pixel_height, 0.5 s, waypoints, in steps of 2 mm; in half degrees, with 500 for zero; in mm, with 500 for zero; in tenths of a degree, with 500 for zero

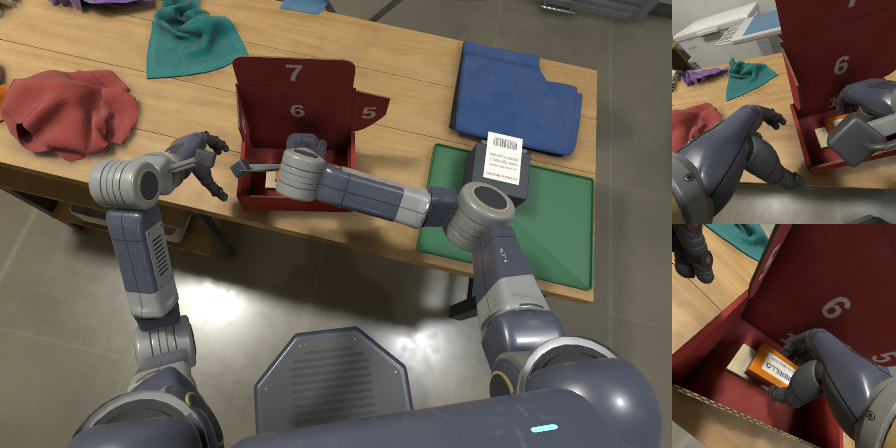R -43 774 387, 0 100 0, 1 0 100, 47, tips 16 16 124, 21 77 126, 4 78 126, -12 77 122, -28 75 109. L -188 705 346, 37 93 1, 14 -4 -99, 88, tips 15 5 124, 24 -98 126, 6 -98 125, -10 -41 66, -22 -39 60. Base. Camera 1610, 4 95 32, 100 -5 0

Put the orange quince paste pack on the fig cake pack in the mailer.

R298169418500500500508t500495500i500505500m500504500r500504500l500504500 L220170452500500500499t500500500i500500500m500500500r500500500l500500500 B500500500
